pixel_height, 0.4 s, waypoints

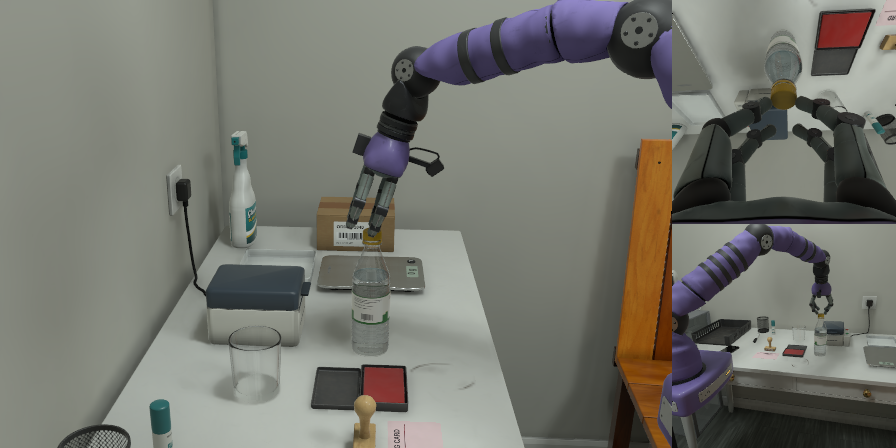R 45 380 1111, -31 95 2, -8 0 -100, 25, tips 19 -20 147, 18 21 146, -18 18 146, -18 -18 146. Camera 614, 0 33 94, 100 0 0

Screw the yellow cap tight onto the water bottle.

R362220234500500500476t500508498i500490498m500492498r500508498
